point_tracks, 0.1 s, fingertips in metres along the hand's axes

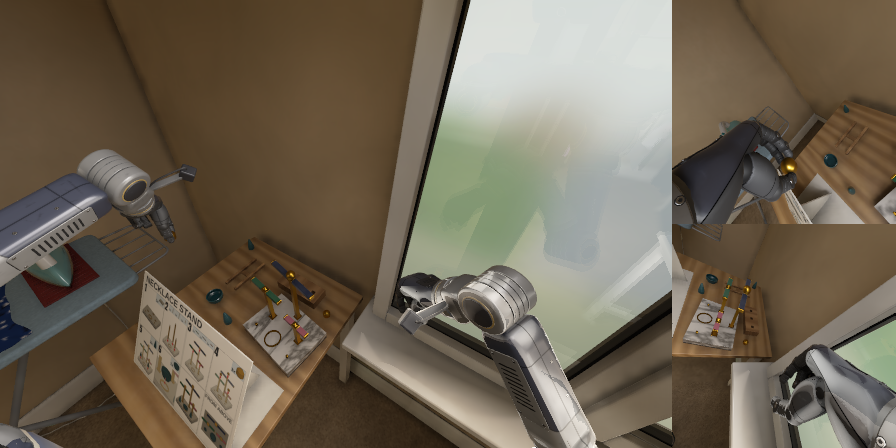R 150 192 539, 0 77 63, -35 -59 73, 11, tips 15 29 124, 15 65 125, 6 43 74, -10 40 66, -22 39 60. L -401 23 615, 2 77 64, 61 50 -61, 18, tips 15 -29 124, 24 -62 125, 6 -62 125, -10 -43 56, -22 -42 51. Base. Head 4 39. Camera 1543, 0 -77 -63
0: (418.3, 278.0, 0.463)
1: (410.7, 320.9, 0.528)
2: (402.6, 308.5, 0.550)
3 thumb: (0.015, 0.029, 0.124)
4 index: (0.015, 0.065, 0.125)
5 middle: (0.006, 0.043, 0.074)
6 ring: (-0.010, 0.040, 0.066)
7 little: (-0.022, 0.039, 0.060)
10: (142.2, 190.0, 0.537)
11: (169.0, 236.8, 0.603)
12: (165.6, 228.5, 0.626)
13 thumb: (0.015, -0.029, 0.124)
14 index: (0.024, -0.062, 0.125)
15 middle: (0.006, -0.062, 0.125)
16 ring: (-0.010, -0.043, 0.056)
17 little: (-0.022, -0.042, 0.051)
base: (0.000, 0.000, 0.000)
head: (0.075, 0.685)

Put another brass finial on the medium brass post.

0: (418.5, 277.9, 0.463)
1: (410.8, 320.8, 0.528)
2: (402.7, 308.4, 0.550)
4 index: (0.016, 0.065, 0.125)
7 little: (-0.021, 0.039, 0.059)
10: (166.6, 204.3, 0.559)
11: (190.5, 245.6, 0.631)
12: (187.7, 240.6, 0.644)
13 thumb: (0.017, -0.045, 0.120)
14 index: (0.023, -0.054, 0.123)
15 middle: (0.006, -0.054, 0.122)
17 little: (-0.021, -0.041, 0.051)
